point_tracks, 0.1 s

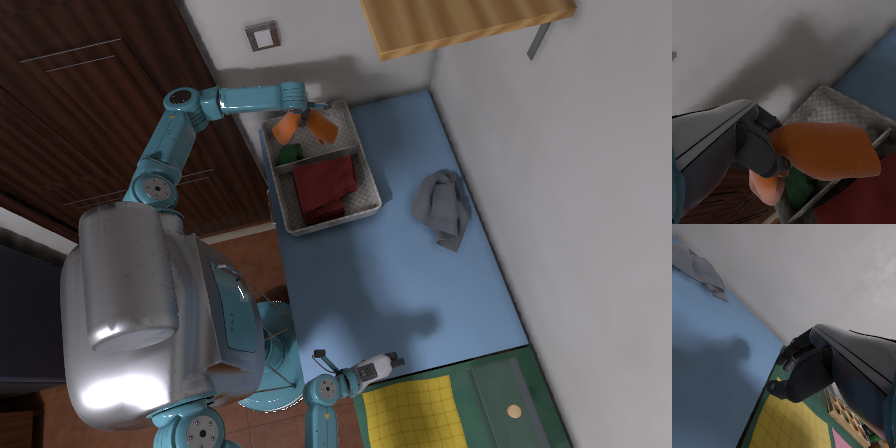R 130 360 1044, 40 23 89, 86 -43 -27, 26, tips 15 26 124, 21 67 125, 4 68 125. L -92 -328 1269, 10 49 87, 14 86 -50, 12, tips 1 -33 122, 22 -56 124, 5 -63 125. Base. Camera 2044, -7 -37 -93
0: (370.3, 365.8, 0.938)
1: (377.1, 365.1, 1.051)
2: (393.2, 359.1, 1.038)
3: (0.015, 0.026, 0.124)
4: (0.021, 0.067, 0.125)
5: (0.004, 0.068, 0.125)
10: (299.1, 89.3, 1.165)
11: (306.4, 122.6, 1.261)
12: (305.3, 115.2, 1.277)
13: (0.001, -0.033, 0.122)
14: (0.022, -0.056, 0.124)
15: (0.005, -0.063, 0.125)
base: (0.000, 0.000, 0.000)

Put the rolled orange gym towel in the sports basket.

0: (370.4, 365.8, 0.938)
1: (377.1, 365.1, 1.051)
2: (393.3, 359.1, 1.038)
4: (0.021, 0.068, 0.125)
10: (295.1, 80.4, 1.186)
11: (302.8, 112.7, 1.284)
12: (301.6, 108.2, 1.295)
13: (0.017, -0.057, 0.114)
14: (0.020, -0.044, 0.119)
15: (0.004, -0.053, 0.121)
